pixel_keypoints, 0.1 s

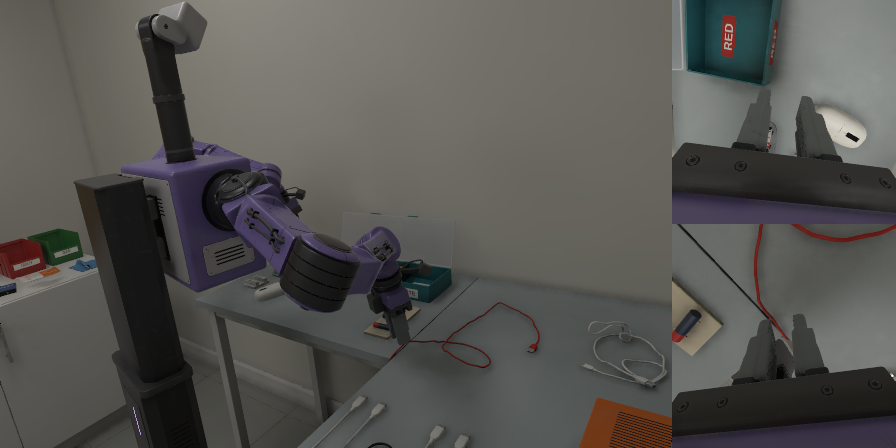R 140 242 1016, 26 91 31, 35 21 -91, 21. L -117 46 1444, 42 88 24, -59 46 -67, 29. Base. Camera 573, -12 -96 -26

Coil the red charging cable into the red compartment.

R549598503555662505567672509 L445470500 B500500500
